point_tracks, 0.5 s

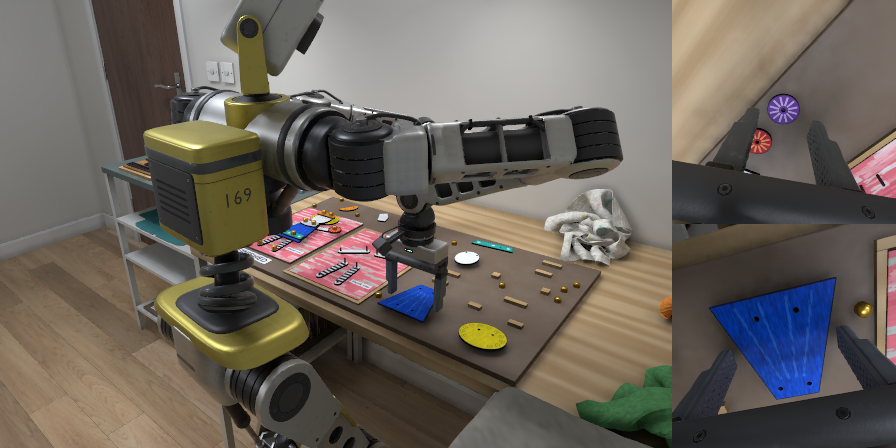R 153 138 973, 3 92 40, -75 -24 62, 94. L 228 -38 1317, 3 92 40, -19 40 -90, 46. Base. Camera 555, -3 -92 -40
0: (415.4, 238.2, 0.926)
1: (439.1, 304.1, 0.938)
2: (389.6, 284.9, 1.008)
10: (423.3, 164.6, 1.269)
11: (421.1, 213.3, 1.287)
12: (422.1, 204.0, 1.347)
base: (0.000, 0.000, 0.000)

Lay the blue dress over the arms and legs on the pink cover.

0: (415.1, 240.8, 0.928)
1: (438.8, 306.4, 0.940)
2: (389.4, 287.1, 1.010)
